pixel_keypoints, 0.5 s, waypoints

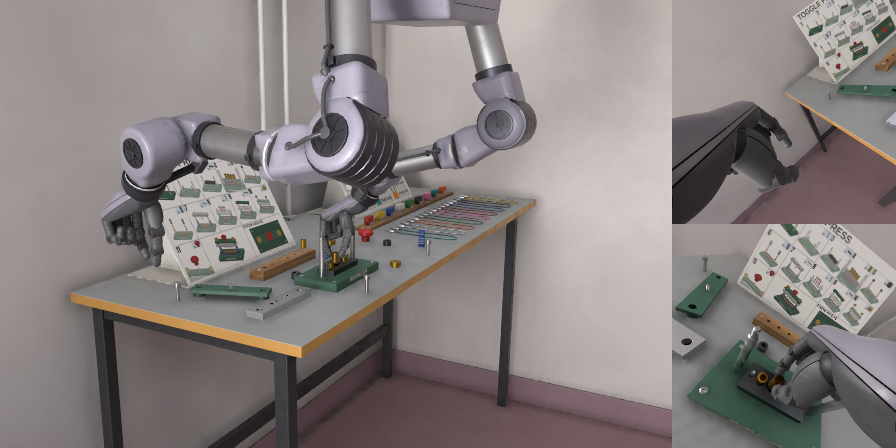R -1 63 1630, -4 99 16, -86 -11 49, 4, tips 14 32 124, 21 57 125, 5 45 63, -12 42 56, -28 39 51. L -308 51 1166, 10 94 32, 71 16 -69, 15, tips 15 -25 124, 22 -67 126, 5 -44 74, -11 -40 66, -27 -38 59. Base. Camera 496, 0 -97 -23

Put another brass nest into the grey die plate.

R501464500502541501495540499t501508498i499492497m500500500r500499501l500500500 L299441500t500500500i500500500m500500500r500500500l500500500
